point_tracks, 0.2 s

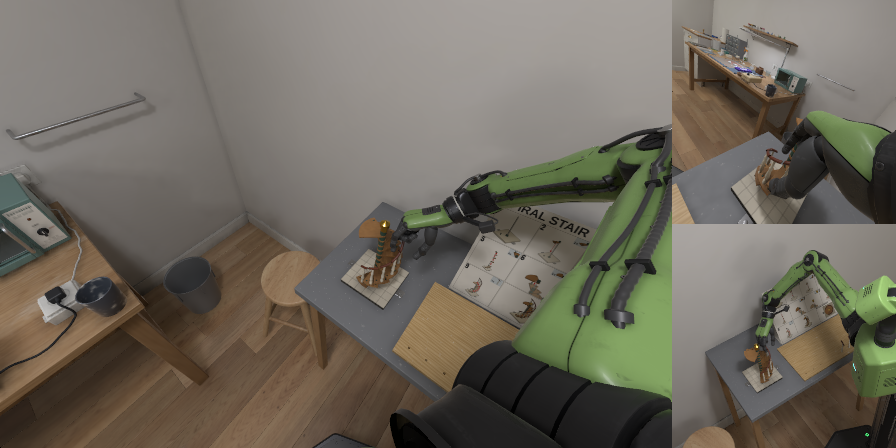R 173 67 673, -25 80 55, -95 -31 3, 26, tips 15 18 124, 15 75 126, 7 43 74, -10 41 66. Base. Head -29 46. Camera 710, 0 -70 -72
0: (425.1, 210.1, 0.608)
1: (413.4, 252.9, 0.673)
2: (395.6, 247.0, 0.674)
3: (0.015, 0.018, 0.124)
4: (0.015, 0.075, 0.126)
5: (0.007, 0.043, 0.074)
6: (-0.010, 0.041, 0.066)
base: (0.000, 0.000, 0.000)
head: (-0.499, 0.801)

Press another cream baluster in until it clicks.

0: (425.0, 210.6, 0.609)
1: (413.3, 253.2, 0.674)
2: (395.6, 247.3, 0.675)
